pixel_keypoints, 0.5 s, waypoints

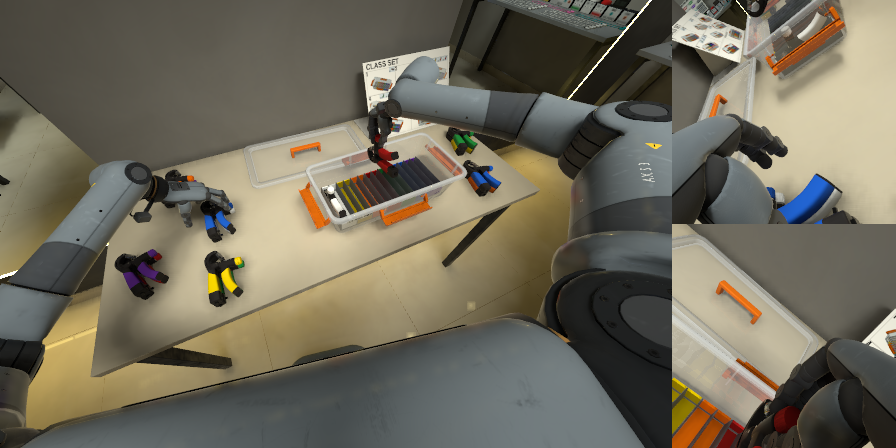R 131 -260 714, 4 64 77, -41 -69 60, 15, tips 17 29 123, 25 61 125, 6 60 125, -13 42 57. L -382 -30 684, -2 54 84, -80 50 -34, 96, tips 17 10 122, 29 -103 124, 6 -104 124, -13 -40 66. Base. Camera 657, 0 -56 -83

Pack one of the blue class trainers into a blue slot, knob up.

R547339539543395545540391531t504531488i499482493m500484492r500499500 L359459564363506562393484548t500487501i499512501m500510500r500500500 B500500500
